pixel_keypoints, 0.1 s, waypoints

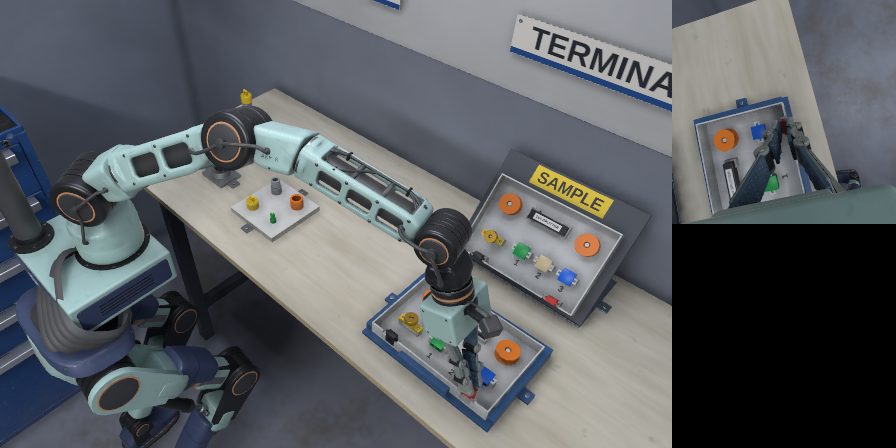R 220 256 926, 25 84 48, -70 50 -51, 11. Base. Camera 905, -1 -72 -69

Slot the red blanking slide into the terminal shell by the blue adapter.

R621652505634728501628739507 B500500500
